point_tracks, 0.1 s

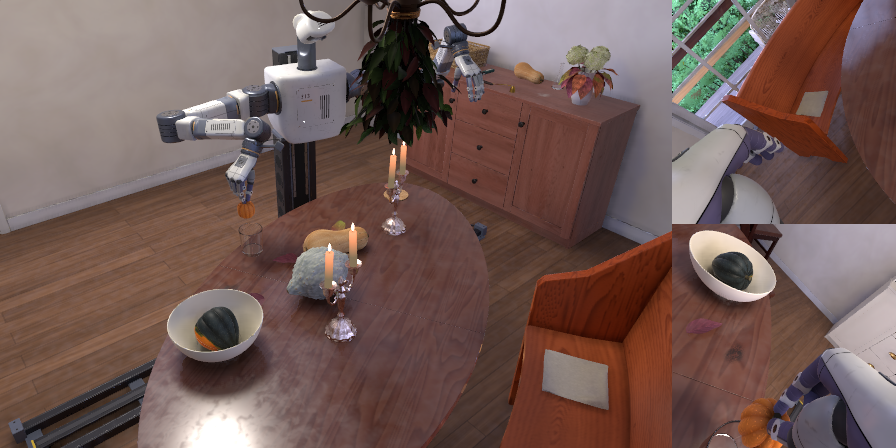R -290 -82 1767, 2 86 51, -56 43 -71, 0, tips 15 38 125, 16 57 126, 7 45 64, -10 42 58, -22 41 52. L 478 -490 2073, 0 85 53, -44 -48 76, 96, tips 15 12 123, 21 -106 124, 4 -106 125, -13 -107 122, -28 -104 102. Base. Camera 1045, 0 -85 -53
0: (240.6, 163.3, 1.706)
1: (246.7, 196.3, 1.774)
2: (242.5, 198.8, 1.760)
3: (0.015, 0.038, 0.125)
4: (0.016, 0.057, 0.126)
5: (0.007, 0.045, 0.064)
6: (-0.010, 0.042, 0.058)
7: (-0.022, 0.041, 0.052)
10: (466.2, 60.8, 2.009)
11: (452.8, 88.4, 2.117)
12: (471.9, 97.5, 2.029)
13: (0.015, 0.012, 0.123)
14: (0.021, -0.106, 0.124)
15: (0.004, -0.106, 0.125)
16: (-0.013, -0.107, 0.122)
17: (-0.028, -0.104, 0.102)
base: (0.000, 0.000, 0.000)

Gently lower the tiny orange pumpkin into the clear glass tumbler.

0: (242.3, 167.9, 1.724)
1: (248.3, 200.4, 1.792)
2: (244.1, 202.9, 1.778)
3: (0.016, 0.046, 0.122)
4: (0.017, 0.050, 0.123)
7: (-0.021, 0.041, 0.052)
10: (466.2, 60.8, 2.009)
11: (452.8, 88.4, 2.117)
12: (471.8, 97.5, 2.029)
